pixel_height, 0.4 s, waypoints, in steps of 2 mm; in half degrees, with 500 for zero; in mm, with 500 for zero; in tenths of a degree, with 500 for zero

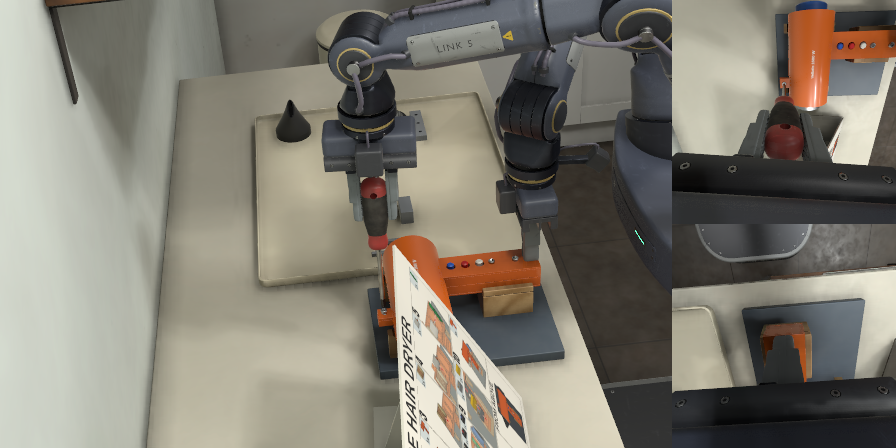R 186 951 1237, 0 100 0, 7 0 -100, 0. L -21 804 1153, 0 100 1, 100 0 -4, 31. Base. Camera 1810, -5 58 81, 100 9 0

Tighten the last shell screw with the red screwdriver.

R529250429 L375212500499462500469
